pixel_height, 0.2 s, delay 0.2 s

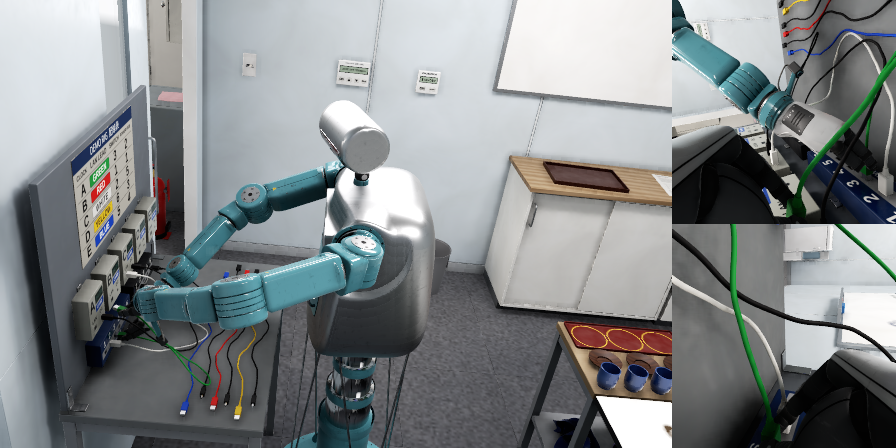R -454 1073 1301, -73 68 -6, 6 -3 -100, 2, tips 16 34 124, 16 58 126, 6 45 63. L -422 931 1220, -77 61 20, -26 0 -97, 3, tips 15 -35 124, 16 -60 126, 7 -45 62. Base. Camera 1138, 5 46 88, 99 -10 0

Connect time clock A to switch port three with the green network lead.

R122332066503495501498t503538481i508462477m500500501 L125309207500500500497t501493498i501507498m500500500 B500500500
